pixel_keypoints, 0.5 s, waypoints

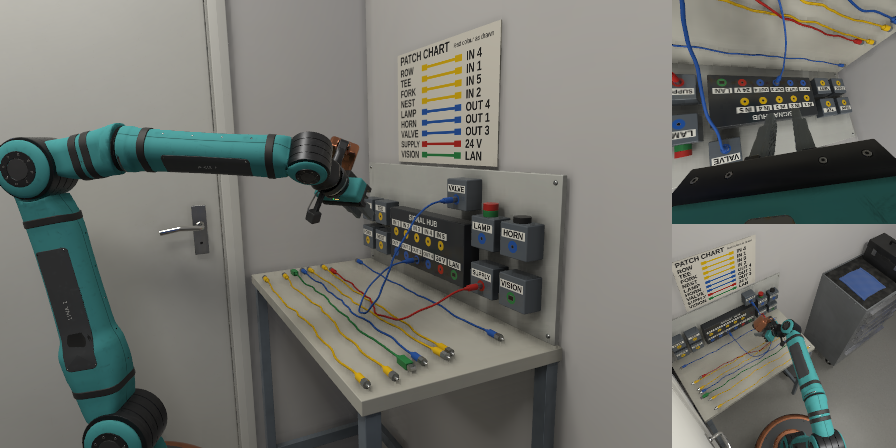R 62 -26 1069, 51 46 73, -79 -8 60, 22. Camera 406, -3 -98 -18

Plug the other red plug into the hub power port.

R512485687518514701502514677
